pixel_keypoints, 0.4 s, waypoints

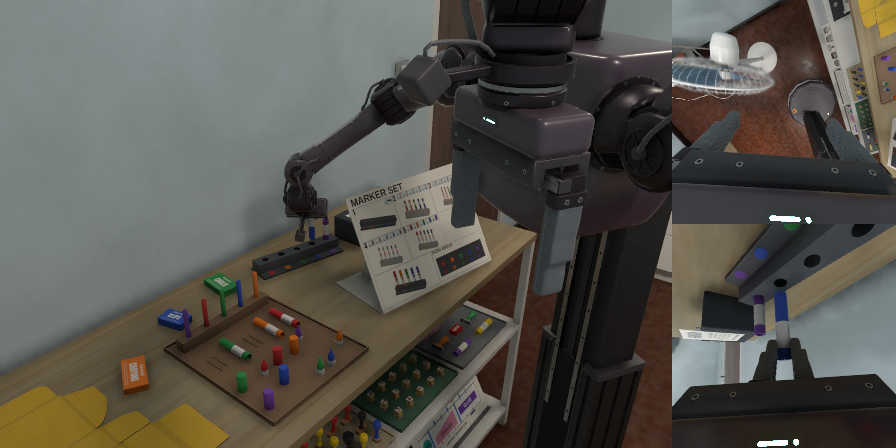R -72 -25 1664, 7 19 98, -100 -3 8, 17. L 138 15 486, 1 90 44, -34 -41 84, 110. Base. Camera 1647, -1 -90 -44

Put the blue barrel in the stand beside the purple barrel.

R468477502476490502470490502 L681313500623480500714583500 B500500500
